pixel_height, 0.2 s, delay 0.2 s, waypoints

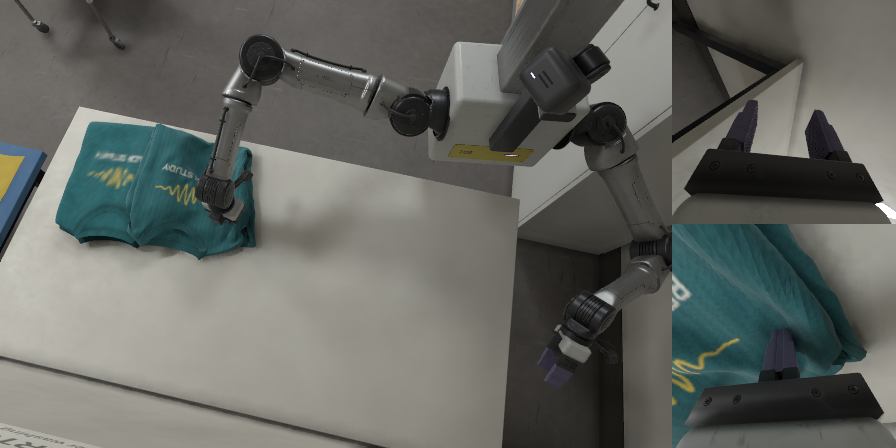R -261 1115 419, 0 100 0, 91 0 -41, 0. L 544 1031 3, -36 57 -73, -26 -82 -51, 60. Base. Camera 1138, 3 94 34, 100 -3 0

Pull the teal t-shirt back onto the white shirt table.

R239220023500500500500 L550371107500500500500 B500500500
